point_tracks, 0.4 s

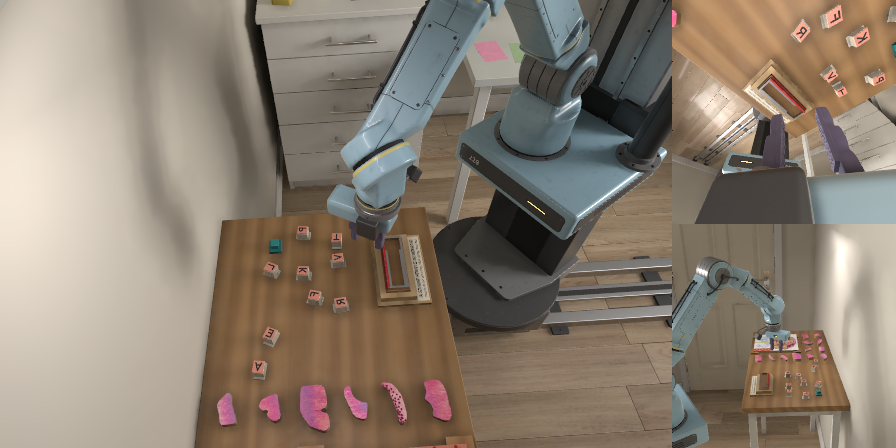R 67 27 781, 5 61 79, -89 -33 31, 32. Base. Camera 809, -4 -61 -79
0: (376.6, 191.2, 0.685)
1: (389.9, 244.6, 0.772)
2: (361.1, 233.7, 0.789)
base: (0.000, 0.000, 0.000)

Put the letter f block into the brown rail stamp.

0: (319.7, 234.9, 0.741)
1: (339.1, 277.7, 0.831)
2: (310.8, 272.3, 0.841)
